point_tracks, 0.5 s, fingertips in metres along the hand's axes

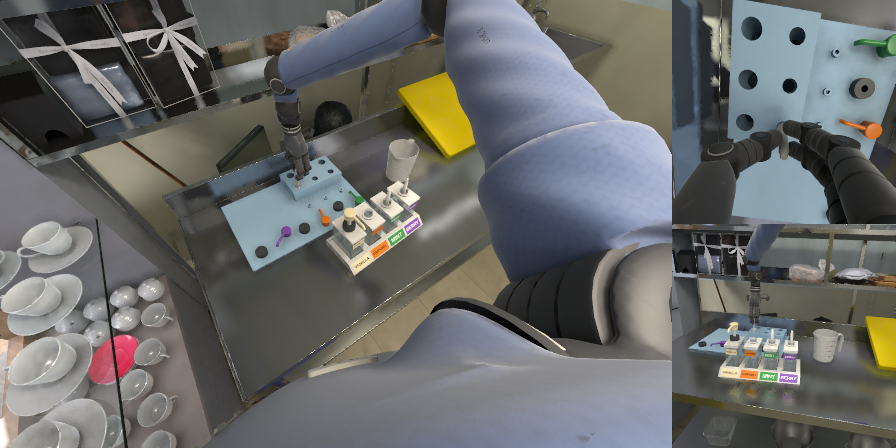R -144 -199 982, 0 59 81, 62 64 -46, 1, tips 0 -13 176, 15 7 177, -15 13 178. Head -24 53. Camera 801, 0 -59 -80
0: (293.3, 144.6, 0.885)
1: (295.8, 169.4, 0.987)
2: (298.9, 172.5, 0.977)
3 thumb: (0.000, -0.013, 0.176)
4 index: (0.015, 0.007, 0.177)
5 middle: (-0.015, 0.013, 0.178)
head: (-0.411, 0.929)

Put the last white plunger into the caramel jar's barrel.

0: (291.5, 133.5, 0.849)
1: (294.5, 160.5, 0.950)
2: (297.4, 163.4, 0.941)
3 thumb: (0.000, -0.006, 0.173)
4 index: (0.015, 0.005, 0.175)
5 middle: (-0.015, 0.005, 0.175)
head: (-0.410, 0.928)
